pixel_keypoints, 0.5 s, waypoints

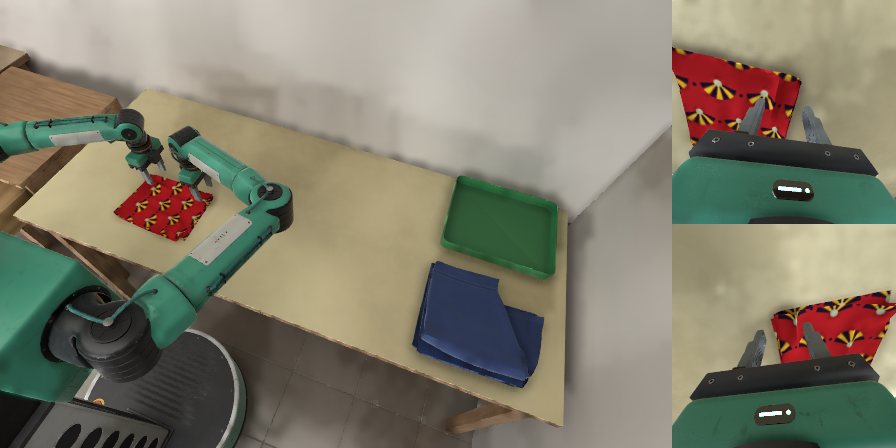R -434 -110 1204, -5 58 81, -33 76 -56, 56. L -604 -167 1234, -4 57 82, 34 -76 55, 56. Base. Camera 1006, 4 -55 -84

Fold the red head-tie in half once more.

R360421520375446518363471519 L311396521330422519316445520 B500500500
